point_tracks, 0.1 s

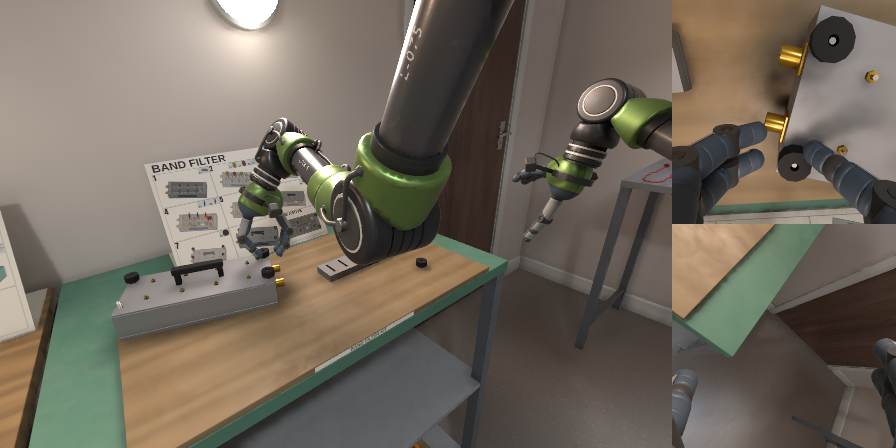R 419 -41 708, -15 44 89, 16 -87 46, 126, tips 0 -75 146, 12 74 147, -12 74 147. L -149 57 707, 5 92 38, -90 21 -38, 27, tips 0 23 145, 12 -21 146, -12 -22 147. Base. Camera 404, -6 -92 -38
0: (568.3, 172.9, 0.602)
1: (528.7, 233.8, 0.674)
2: (521.5, 177.6, 0.742)
3: (0.000, -0.075, 0.146)
4: (0.012, 0.074, 0.147)
5: (-0.012, 0.074, 0.147)
10: (259.6, 197.0, 0.661)
11: (256.7, 251.7, 0.698)
12: (277.8, 246.4, 0.716)
13: (0.000, 0.023, 0.145)
14: (0.012, -0.021, 0.146)
15: (-0.012, -0.022, 0.147)
base: (0.000, 0.000, 0.000)

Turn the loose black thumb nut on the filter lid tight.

0: (566.3, 173.1, 0.605)
1: (527.2, 233.7, 0.677)
2: (520.1, 177.9, 0.745)
10: (248.3, 194.3, 0.685)
11: (246.5, 247.2, 0.722)
12: (266.7, 242.3, 0.740)
13: (0.000, 0.022, 0.145)
14: (0.012, -0.020, 0.146)
base: (0.000, 0.000, 0.001)
